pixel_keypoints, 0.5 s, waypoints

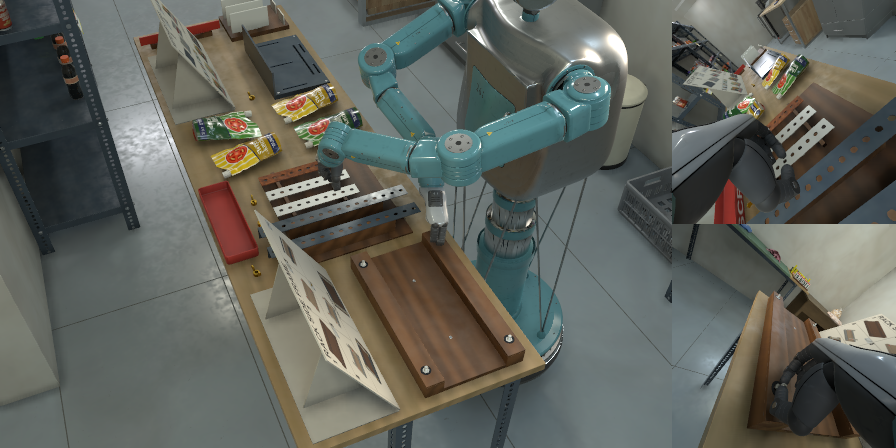R 247 41 1782, 3 77 64, -3 64 -77, 0, tips 18 36 106, 19 54 108, 6 45 65. L -10 -96 1824, 7 78 63, 38 56 -74, 4, tips 17 -33 107, 18 -61 108, 6 -43 74. Base. Camera 2178, -3 -71 -70

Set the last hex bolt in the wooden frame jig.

R602467501t501502499i500498498m500499500 L491381500496444502494439499t500500500i499500500m500500500 B500500500
